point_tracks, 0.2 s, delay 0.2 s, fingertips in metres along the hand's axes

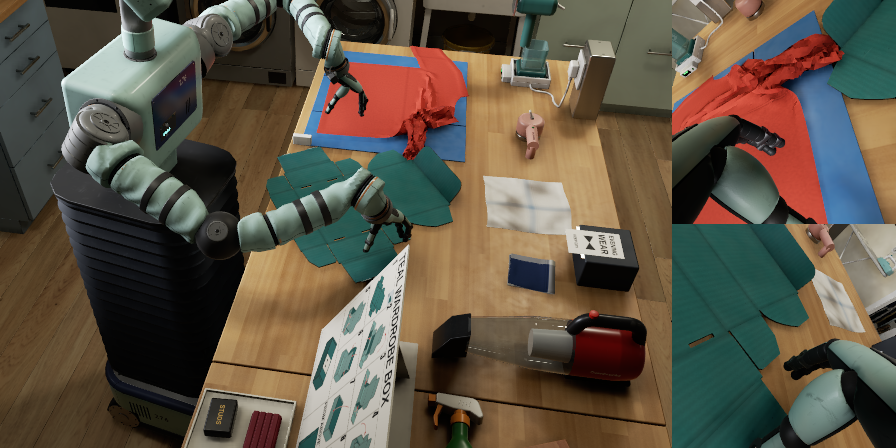R 108 39 1480, -11 78 62, 83 -27 48, 81, tips 13 -10 103, 18 89 104, 4 90 106. L 25 -298 1789, -26 78 57, -90 3 -44, 81, tips 13 10 103, 18 -88 105, 4 -90 105. Base. Camera 1966, 2 -74 -67
0: (393.0, 196.9, 1.405)
1: (365.5, 247.5, 1.455)
2: (402.3, 234.4, 1.504)
3 thumb: (0.013, -0.010, 0.103)
4 index: (0.018, 0.089, 0.104)
5 middle: (0.004, 0.090, 0.106)
10: (356.8, 69.1, 1.721)
11: (327.2, 109.6, 1.767)
12: (361.1, 111.2, 1.812)
13 thumb: (0.013, 0.010, 0.103)
14 index: (0.018, -0.088, 0.105)
15 middle: (0.004, -0.090, 0.105)
base: (0.000, 0.000, 0.000)

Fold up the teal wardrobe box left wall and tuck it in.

3 thumb: (0.013, -0.010, 0.104)
10: (338.4, 91.2, 1.680)
11: (304.4, 128.9, 1.721)
12: (339.0, 134.4, 1.768)
13 thumb: (0.013, 0.010, 0.104)
15 middle: (0.003, -0.089, 0.105)
